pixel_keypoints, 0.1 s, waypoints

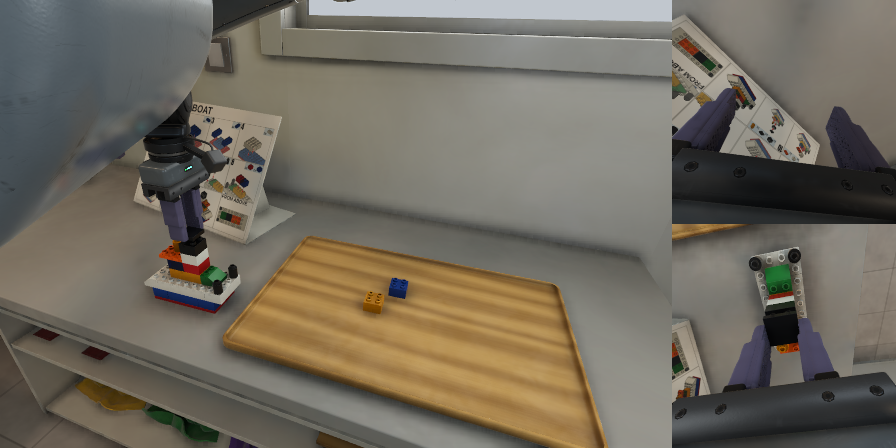R -250 6 619, -2 88 48, -30 45 -84, 31. L -398 -152 773, -2 88 48, -99 3 -10, 94. Base. Camera 451, 2 -88 -47

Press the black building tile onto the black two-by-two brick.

R338406503358500494344515512 L296300500 B501500500
